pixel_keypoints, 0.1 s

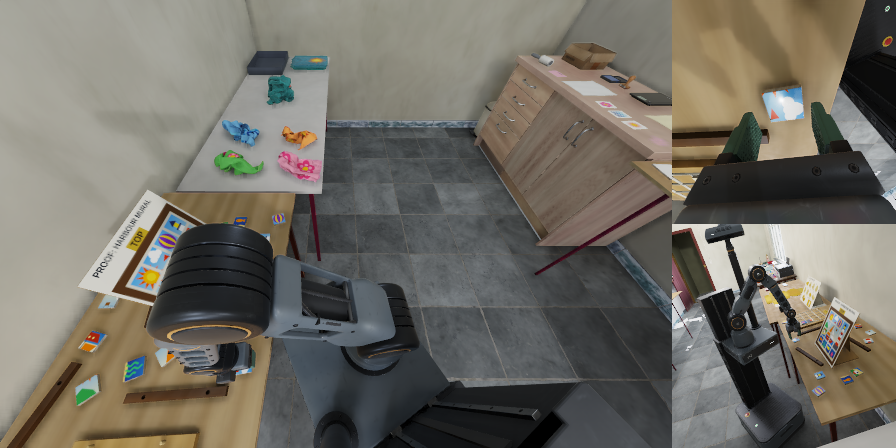R -263 374 605, -1 61 79, 98 -13 11, 62. Base. Camera 753, 0 -60 -80

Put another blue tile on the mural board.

R385695501388709502418700501 B500500500
